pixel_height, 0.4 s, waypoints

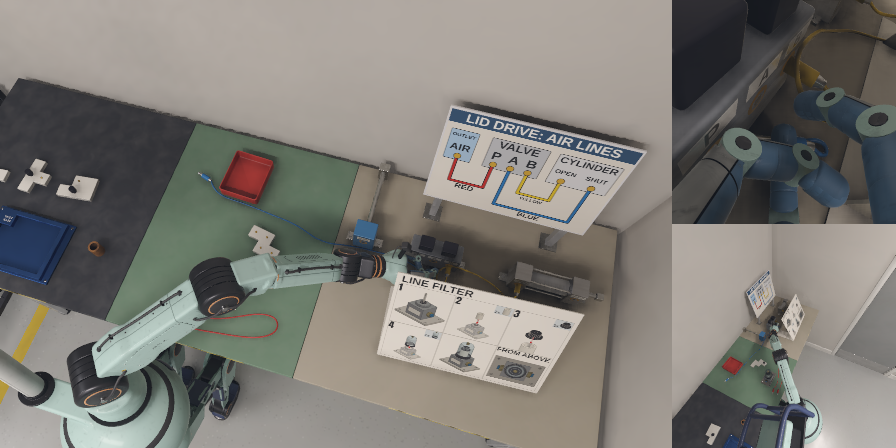R 252 1363 433, 93 36 8, 0 21 -98, 24, tips 0 29 101, 14 8 146, -13 8 146. Base. Camera 1408, 0 92 38, 100 0 0

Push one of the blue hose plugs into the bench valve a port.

R429269045500500500502t500500502i501501500m499501500 B500500500
